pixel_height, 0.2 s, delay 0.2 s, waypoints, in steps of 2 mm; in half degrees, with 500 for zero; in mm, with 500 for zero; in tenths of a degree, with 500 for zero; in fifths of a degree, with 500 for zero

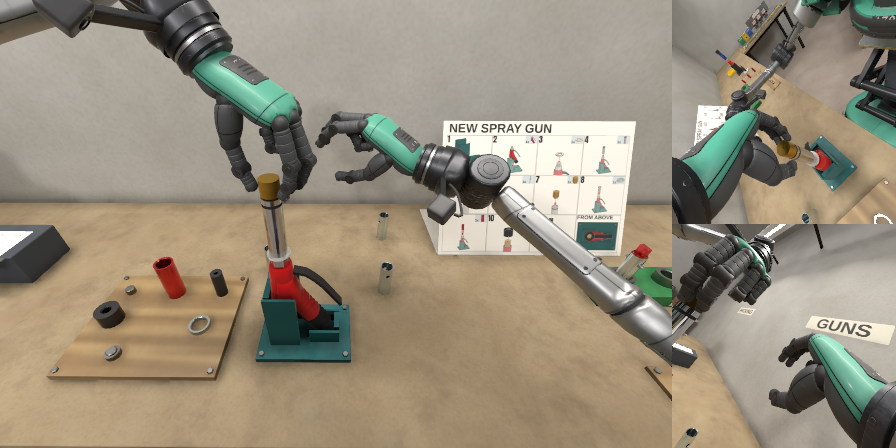R -3 196 445, -76 49 41, -43 -87 25, 45, tips 15 17 124, 23 77 125, 6 77 125, -10 40 66, -22 39 59. L -81 169 308, -1 100 1, -96 -1 26, 31, tips 15 -24 124, 24 -70 125, 6 -70 125, -10 -40 66, -22 -39 59. Base. Head 0 22. Camera 1206, 0 59 80, 100 0 0

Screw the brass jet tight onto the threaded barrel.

R333156506500500500499t500500500i500499500m500500500r500500501l501500500 L266182520501404500501t500500500i500500500m500500500r500501501l500500500 B500500500
